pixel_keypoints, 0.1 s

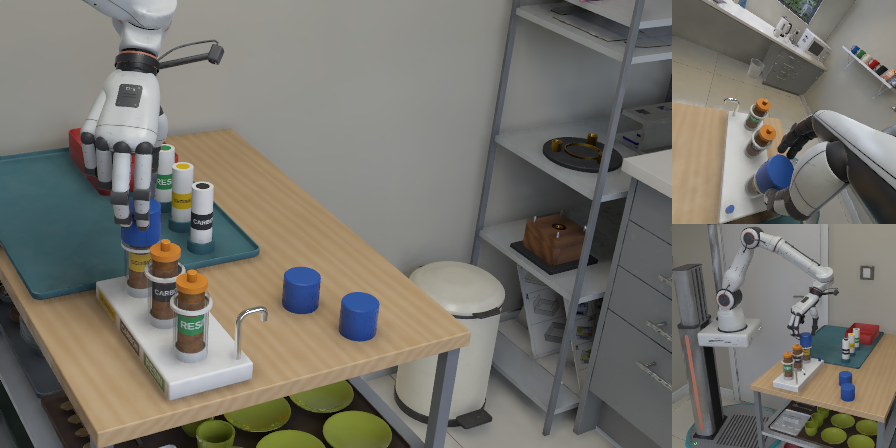R -292 -31 1608, -6 89 46, -7 46 -89, 66, tips 22 23 177, 33 110 178, 9 111 178, -14 57 92, -31 55 84. Base. Camera 915, 8 -89 -46

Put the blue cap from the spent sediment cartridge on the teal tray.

R305360501322455498289484505t500500500i500501500m500501500r500500501l500500500 B500500500
